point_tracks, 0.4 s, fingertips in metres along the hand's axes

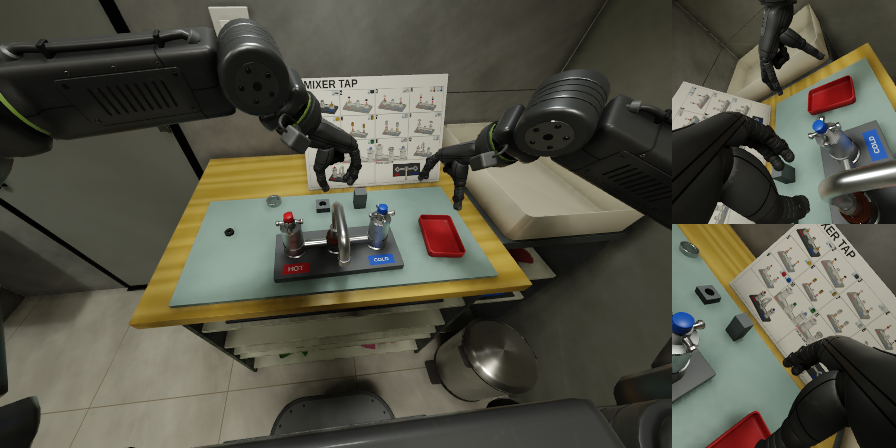R 205 -69 443, 0 67 74, -38 -69 62, 81, tips 13 -11 103, 20 89 104, 5 90 105, -8 34 56, -18 33 50. L 2 -74 392, 0 67 75, -85 39 -35, 32, tips 12 -17 104, 20 -62 106, 5 -62 105, -8 -34 56, -17 -33 50. Base. Head -6 48. Camera 445, 0 -67 -74
0: (464.9, 128.4, 0.354)
1: (457.0, 204.3, 0.412)
2: (422.9, 174.1, 0.474)
3 thumb: (0.013, -0.011, 0.103)
4 index: (0.020, 0.089, 0.104)
5 middle: (0.005, 0.090, 0.105)
6 ring: (-0.008, 0.034, 0.056)
7 little: (-0.018, 0.033, 0.050)
10: (336.8, 109.1, 0.302)
11: (323.2, 185.7, 0.383)
12: (348.7, 176.0, 0.401)
13 thumb: (0.012, -0.017, 0.104)
14 index: (0.020, -0.062, 0.106)
15 middle: (0.005, -0.062, 0.105)
16 ring: (-0.008, -0.034, 0.056)
17 little: (-0.017, -0.033, 0.050)
base: (0.000, 0.000, 0.000)
head: (-0.100, 0.836)

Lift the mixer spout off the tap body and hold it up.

0: (464.9, 128.4, 0.354)
1: (457.1, 204.3, 0.412)
2: (423.0, 174.1, 0.474)
3 thumb: (0.013, -0.010, 0.103)
10: (339.4, 119.2, 0.278)
11: (322.4, 195.7, 0.363)
12: (353.6, 191.3, 0.371)
